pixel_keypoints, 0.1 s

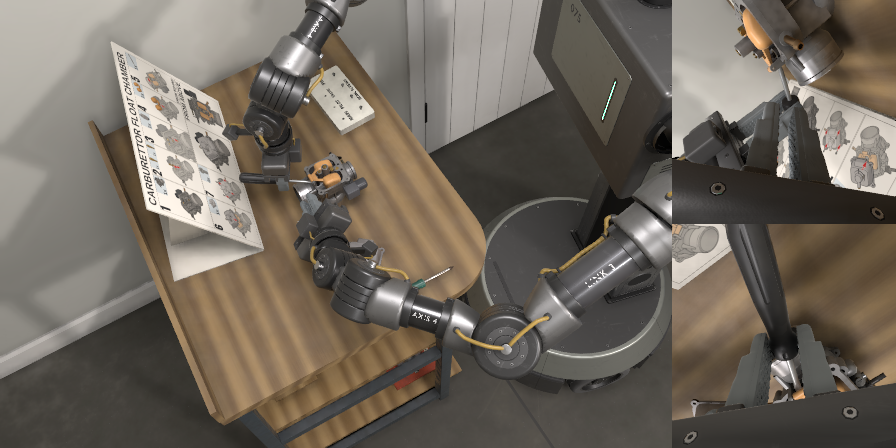R -104 -90 1357, 6 50 87, 1 -87 50, 22. L -51 -40 1302, -28 -57 77, -55 75 36, 10. Base. Camera 1989, -12 -49 -86

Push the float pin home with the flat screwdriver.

R441378500449438504450426496 L489523500467478501478457499
